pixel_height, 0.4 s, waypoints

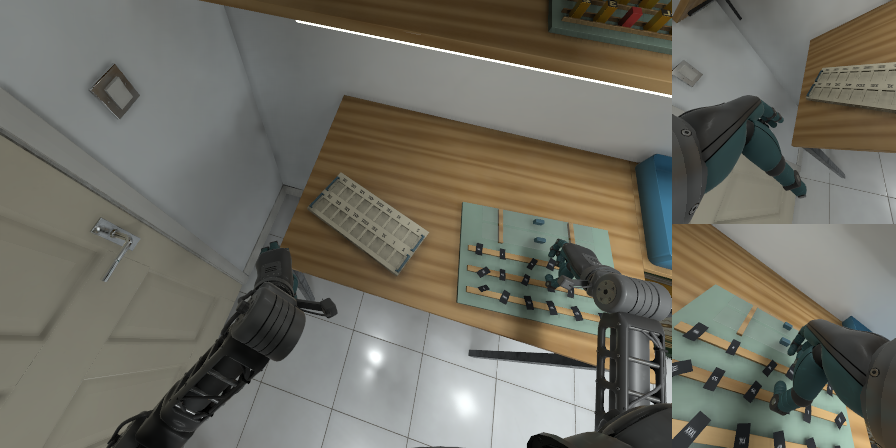R 541 687 179, 0 100 1, 38 -1 92, 30, tips 16 16 107, 16 78 107, 6 43 74, -10 40 66. L -101 577 129, 0 100 0, 27 0 -96, 96, tips 15 12 123, 21 -106 124, 4 -106 125, -13 -107 122. Base. Head -15 66. Camera 756, 0 92 40, 100 0 0

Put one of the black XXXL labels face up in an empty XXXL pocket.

R511295046500521500501t500500500i500500500m500500500r500500500 L288276179 B500500500
